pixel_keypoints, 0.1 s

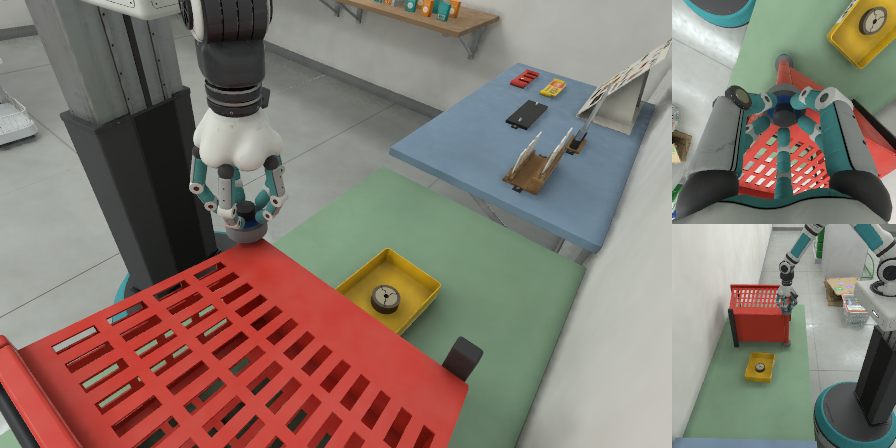R -127 -24 526, -9 74 67, 46 63 -63, 38, tips 0 -27 147, 25 -8 146, 16 22 146, -16 22 146, -26 -8 146. Base. Camera 658, 9 -73 -67

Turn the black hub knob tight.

R401357499393459489424488512t500500500i500500500m500500500r500499500l500500500 B500500500
